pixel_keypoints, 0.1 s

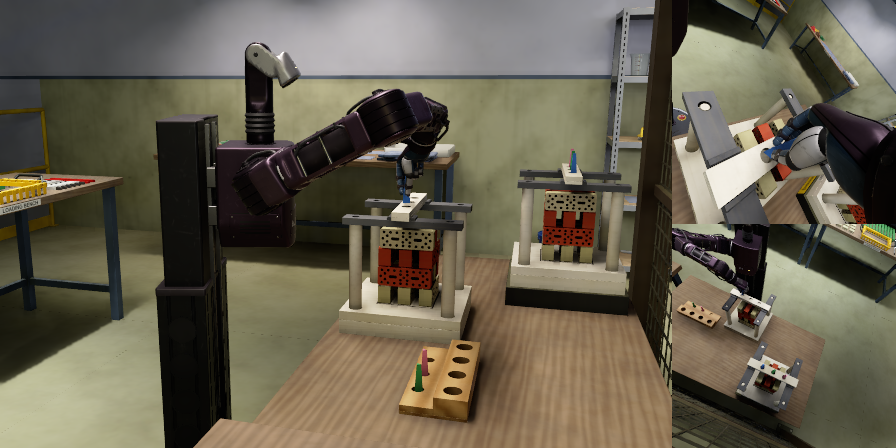R 162 -77 1570, 0 98 21, -25 -20 95, 3, tips 13 32 104, 20 47 105, 5 47 105, -8 35 52, -17 34 47. Base. Camera 586, 0 -98 -21

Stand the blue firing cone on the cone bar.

R570376502570455503567453499t500502499i500499500m500499499r500500500l500500500 B500500500
